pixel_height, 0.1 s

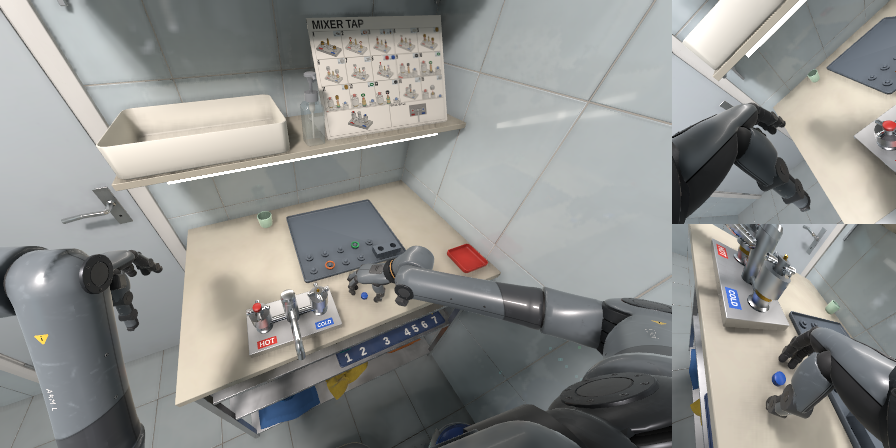R 89 665 404, -3 100 1, -90 -4 44, 55, tips 17 10 123, 27 81 125, 6 81 125, -13 40 67. L -368 410 249, 0 100 0, 26 0 -96, 96, tips 17 13 122, 29 -106 123, 6 -107 125, -18 -107 121. Base. Camera 682, 0 68 73, 100 0 0

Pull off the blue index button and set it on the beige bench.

R364290035500500501497t500503500i500500500m500500500r500500500 L141292272 B500500500
